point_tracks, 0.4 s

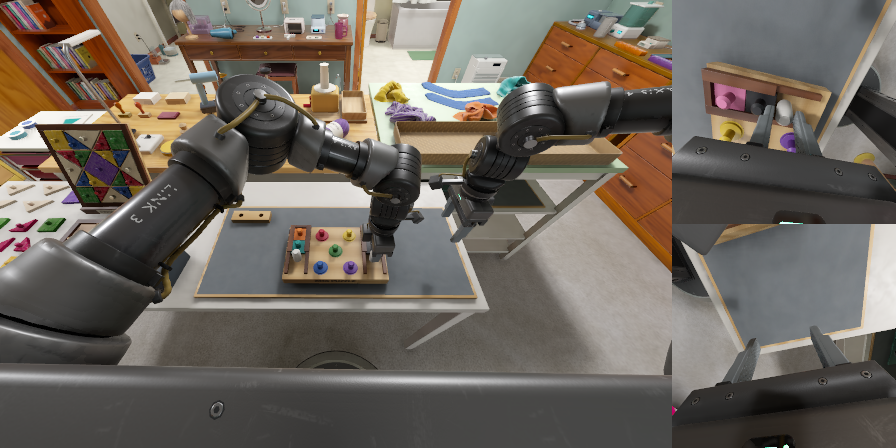R 298 3 579, 0 60 80, 0 -80 60, 70. L 108 78 621, -1 60 80, 0 80 -60, 28. Base. Head 1 53. Camera 624, 0 -60 -80
0: (473.0, 191.3, 0.483)
1: (455.9, 239.1, 0.552)
2: (445.1, 210.9, 0.606)
10: (381.4, 225.6, 0.525)
11: (374.8, 259.0, 0.606)
12: (373.1, 243.9, 0.635)
base: (0.000, 0.000, 0.000)
head: (0.015, 0.926)

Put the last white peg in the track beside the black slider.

0: (473.0, 191.3, 0.483)
1: (455.8, 239.1, 0.552)
2: (445.1, 210.9, 0.606)
10: (380.5, 213.9, 0.489)
11: (373.7, 251.0, 0.571)
12: (371.9, 235.4, 0.599)
